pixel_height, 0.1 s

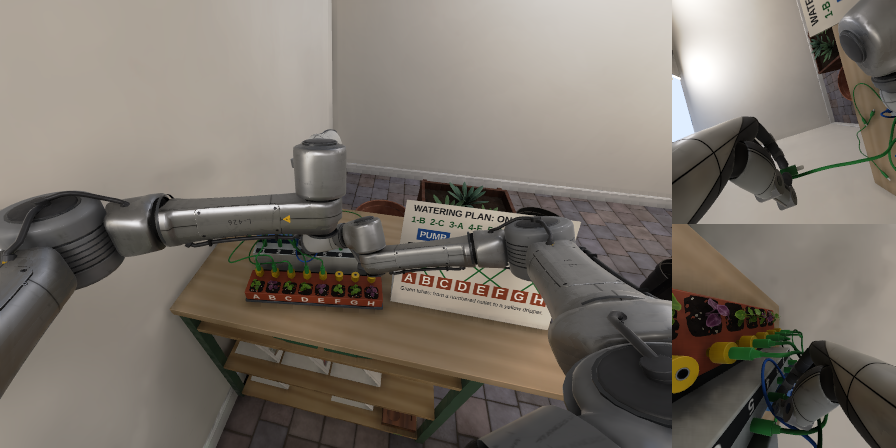R -79 603 579, -26 66 70, -96 -7 -28, 0, tips 17 38 134, 17 61 135, 7 47 71, -11 45 64. L -71 303 556, -63 41 65, -71 3 -71, 0, tips 18 -39 122, 20 -61 124, 7 -49 68, -11 -47 60. Base. Head -19 42. Camera 715, 0 67 74, 100 0 0

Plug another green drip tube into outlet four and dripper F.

R309242111500500500515t498489500i499512500m499501508r500499506 L303156412t501487494i502510496m500500500r500500500 B500500500 E501500
